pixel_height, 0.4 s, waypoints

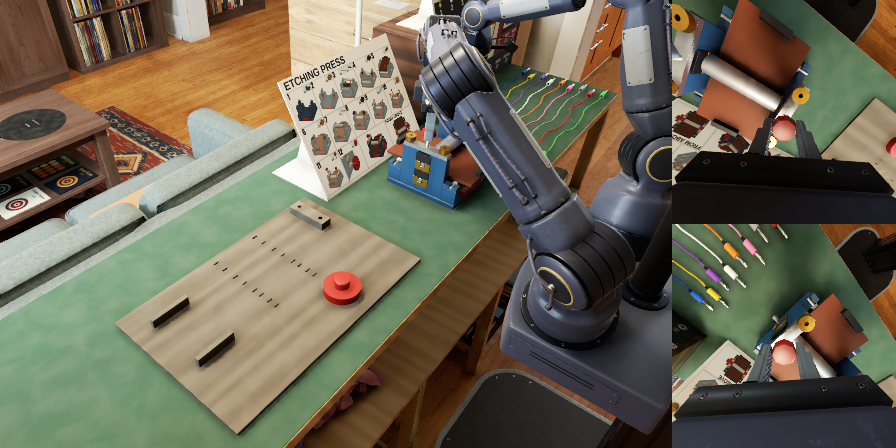R 328 596 1194, 1 100 -1, 20 -1 -98, 32. L 221 596 1063, 0 100 0, -21 0 -98, 32. Base. Camera 773, 1 64 77, 100 -1 0

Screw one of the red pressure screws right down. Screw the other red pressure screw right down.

R464104176500500500468 L429130177500525500468 B500500500
